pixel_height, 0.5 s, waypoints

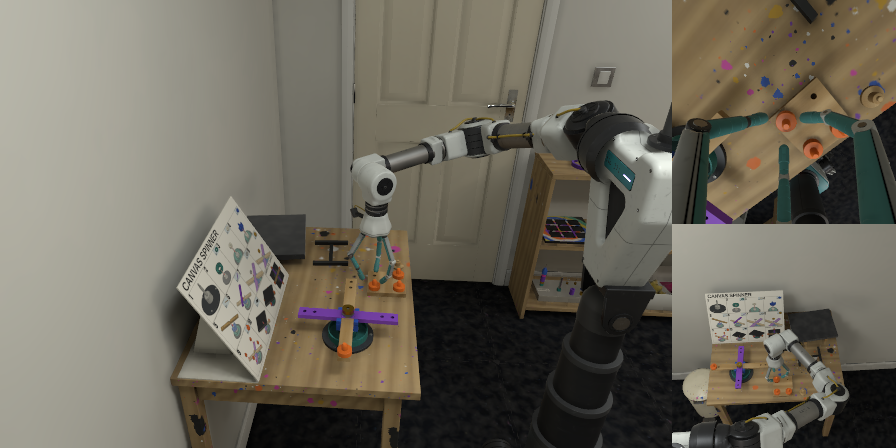R 103 841 1169, 0 100 -1, 97 0 22, 50, tips 0 -31 199, 27 16 199, -27 16 199. Base. Camera 900, 0 50 87, 100 0 0

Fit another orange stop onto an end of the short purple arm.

R373283027501501500499t500500500i500500500m500501500 B500500500
